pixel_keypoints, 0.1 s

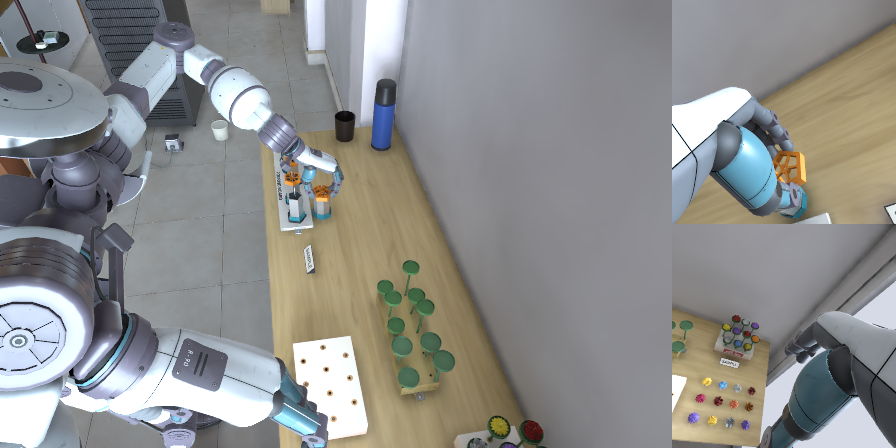R -96 207 472, -1 69 72, 99 9 -8, 119, tips 21 -14 152, 30 130 154, 6 130 155. L -41 -101 1379, 1 69 72, -97 19 -17, 40, tips 21 -25 153, 34 -86 155, 8 -86 155. Base. Camera 1931, 0 -69 -72

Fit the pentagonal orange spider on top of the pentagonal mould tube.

R390711501347776501474802501t500500500i500500500 L470389497464438498478434495t501486497i499508498m500506498 B500500500
